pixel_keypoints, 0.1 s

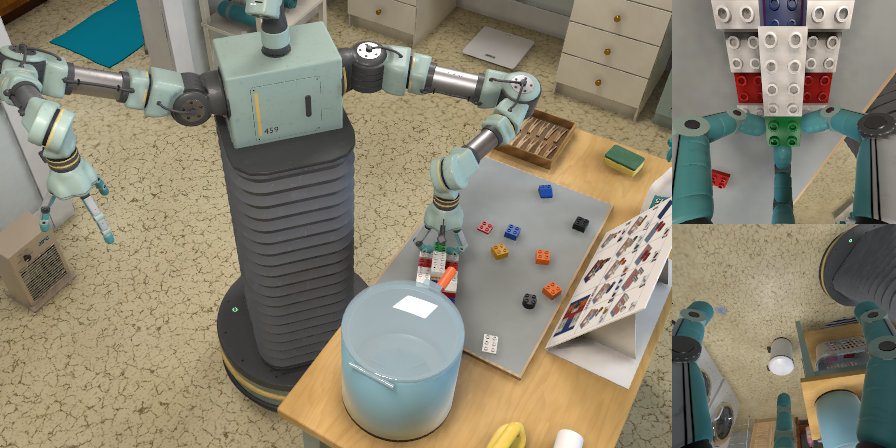R -512 -14 1516, 2 68 73, 96 -21 18, 142, tips 0 -82 147, 71 41 147, -71 41 147. L 255 61 1820, 0 74 68, -94 24 -25, 28, tips 0 25 132, 20 -15 132, -13 -9 129. Base. Camera 1426, -1 -69 -73

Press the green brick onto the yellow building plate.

R235425500210501499291477500 L606484502596541503608536501t500488493i485511489m511508493 B500500500
